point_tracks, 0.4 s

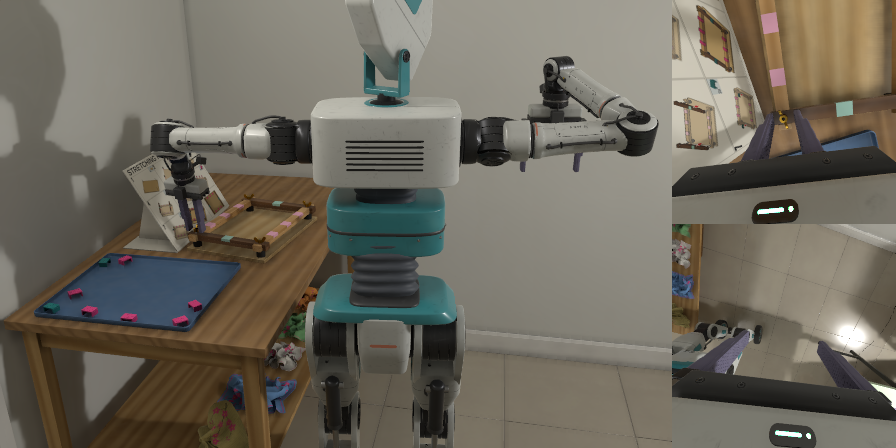R 572 -154 1795, 3 93 38, 99 1 -10, 128. L -441 10 2100, 9 85 51, 92 13 -37, 37. Base. Camera 1623, -3 -93 -38
0: (552.6, 121.6, 1.750)
1: (520.1, 165.5, 1.802)
2: (576.8, 165.7, 1.787)
10: (186.9, 192.7, 2.038)
11: (202.3, 227.4, 2.089)
12: (187.0, 225.0, 2.111)
base: (0.000, 0.000, 0.000)

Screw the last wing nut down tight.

0: (552.6, 121.6, 1.750)
1: (520.1, 165.5, 1.803)
2: (576.8, 165.7, 1.787)
10: (191.0, 190.1, 2.055)
11: (203.9, 226.5, 2.095)
12: (188.4, 224.4, 2.115)
